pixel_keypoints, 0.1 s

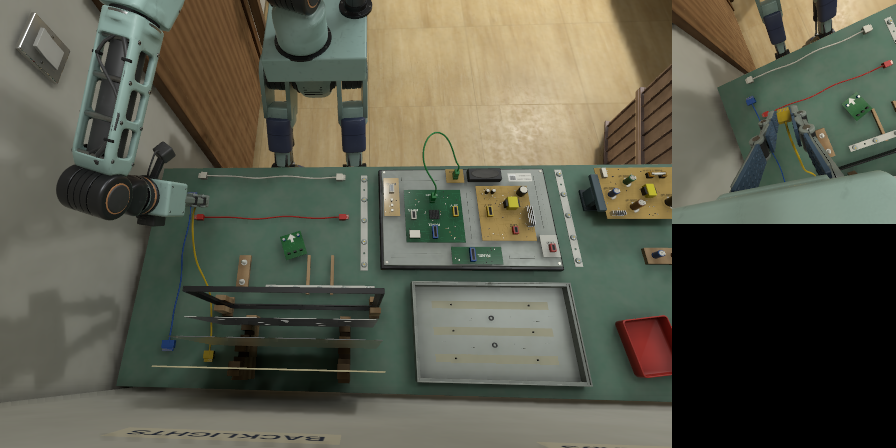R -306 -52 772, 9 -3 100, 99 14 -8, 23. Base. Camera 880, -5 -36 -93

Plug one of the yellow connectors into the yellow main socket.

R310449413338463427354466427 B500500500
